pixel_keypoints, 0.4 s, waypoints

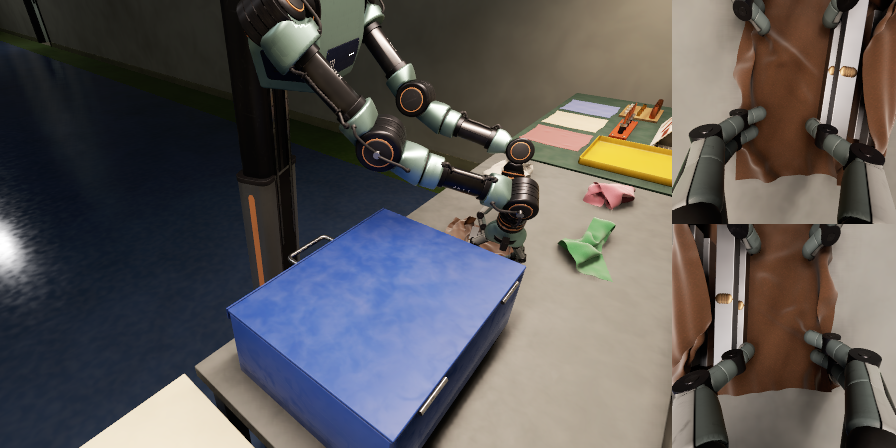R 408 88 1017, 8 60 80, 94 22 -26, 57, tips 0 -41 144, 12 30 147, -12 37 145. L 453 29 1109, -16 96 25, -93 -23 28, 47, tips 0 33 145, 12 -27 147, -12 -36 145. Base. Camera 1458, 0 -84 -54

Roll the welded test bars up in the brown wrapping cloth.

R665509503640545501668555503t500506501i500500500m500503503 L668452503643510504671519501t500500501i500500500m500501502
